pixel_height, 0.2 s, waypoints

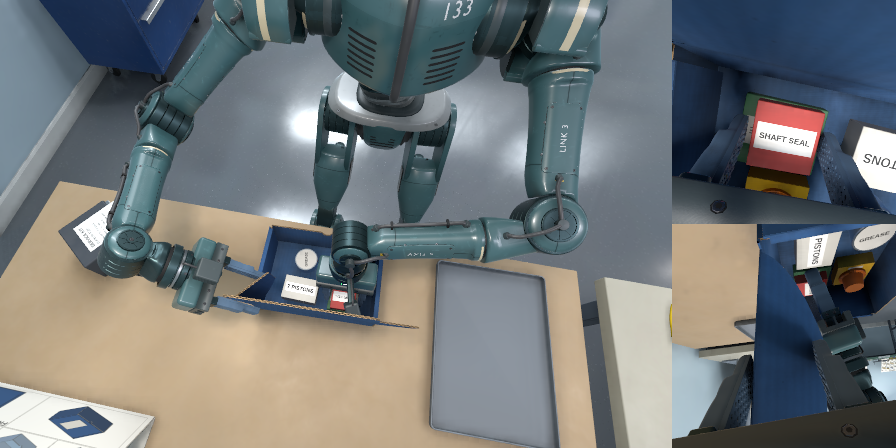R -137 588 136, 81 57 -15, 13 7 99, 50. L 21 724 159, -3 98 -20, -99 1 17, 60. Base. Camera 757, 1 91 41, 100 -1 0

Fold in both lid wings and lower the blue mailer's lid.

R254292170502501499460 L343295034500500500500
